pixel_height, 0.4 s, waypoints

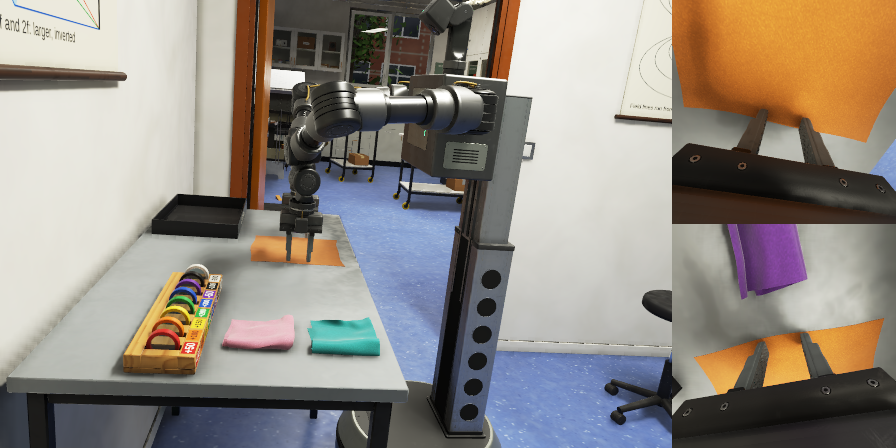R -80 446 1607, 0 100 0, 100 0 8, 43. L -62 446 1376, 0 100 0, 100 0 8, 42. Base. Camera 464, 2 25 97, 100 -9 0

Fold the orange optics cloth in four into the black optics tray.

R297235010 L297258009500498500500 B500500501
